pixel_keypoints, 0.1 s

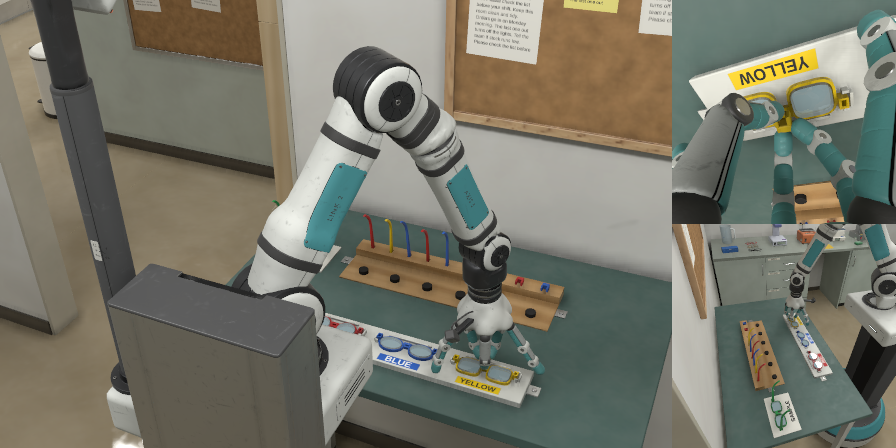R 278 250 1591, 9 84 53, 13 -54 83, 15, tips 0 -14 146, 89 -29 145, 8 13 146, -11 14 147, -98 -32 141. Base. Camera 1146, -5 -83 -55

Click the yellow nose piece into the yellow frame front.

R646623501646704505646693497t500512493i500500500m494496497r509488492l498500499
